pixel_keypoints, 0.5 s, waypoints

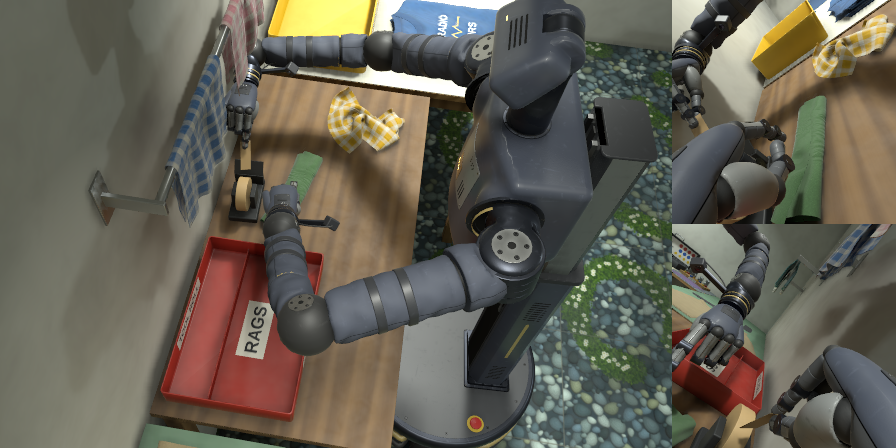R -209 -187 1497, -9 95 30, -6 30 -95, 0, tips 14 41 125, 16 52 126, 7 45 62, -10 43 56, -22 42 51. L -107 -26 1494, -5 31 95, 6 95 -31, 0, tips 32 -78 94, 29 -110 121, 5 -40 64, -10 -38 59, -22 -37 55. Base. Camera 2099, 3 -54 -84

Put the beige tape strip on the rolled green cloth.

R429288505421364504418366504t503519492i503482492m500500501r500500500l501499501 L451454500453488500452475500t500500500i500500500m500500500r500500500l500500500 B500500500
